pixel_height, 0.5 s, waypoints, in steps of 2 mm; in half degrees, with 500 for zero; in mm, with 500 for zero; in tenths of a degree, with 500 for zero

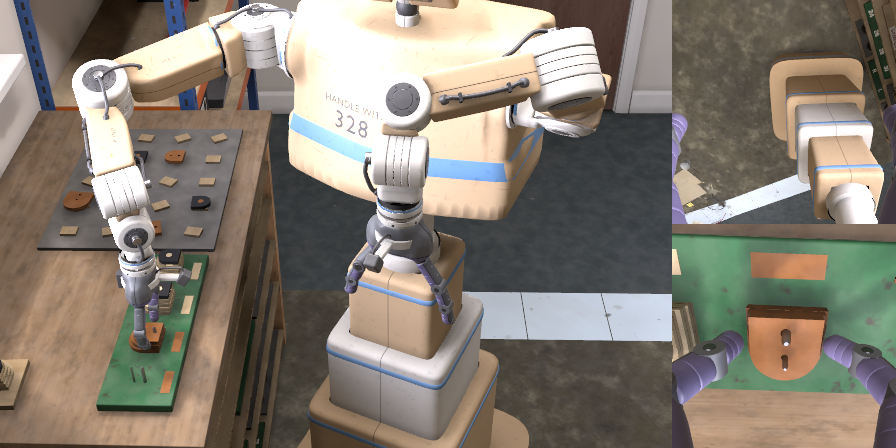R -371 1173 1224, -3 100 1, -6 1 -100, 53, tips 0 -35 146, 0 34 146. L 59 899 985, 0 100 0, -89 0 46, 126, tips 0 75 146, 0 -74 147. Base. Camera 2022, -2 61 79, 100 3 0

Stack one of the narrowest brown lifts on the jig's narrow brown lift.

R146289441500500500497t500501500i500499500 L398299562 B500500500
